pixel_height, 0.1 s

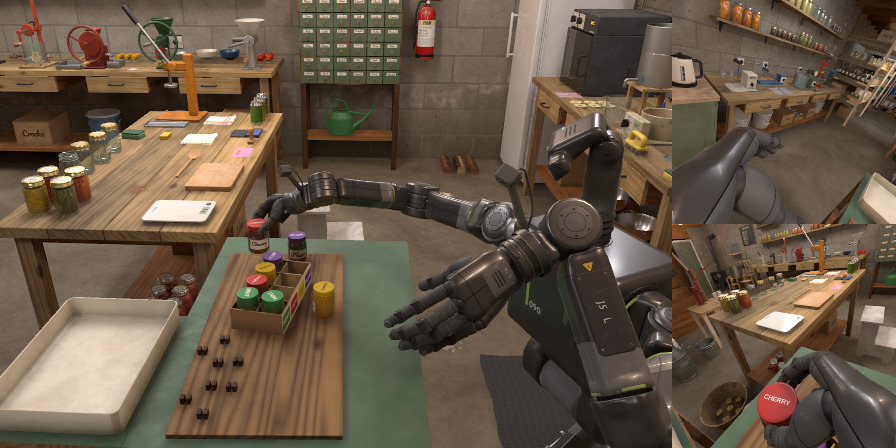R -206 667 1379, -68 71 -19, -28 -1 96, 48, tips 15 15 124, 24 78 125, 6 79 125, -10 43 56, -22 42 51. L 99 425 638, -73 59 34, 46 5 89, 96, tips 15 12 123, 21 -106 124, 4 -106 125, -13 -107 122, -28 -104 102. Base. Camera 871, 0 43 90, 100 0 0

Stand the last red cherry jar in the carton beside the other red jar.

R266231206500495500485t503529493i499486498m500485496r500499500l501500500 L411303446500500500500 B500500500
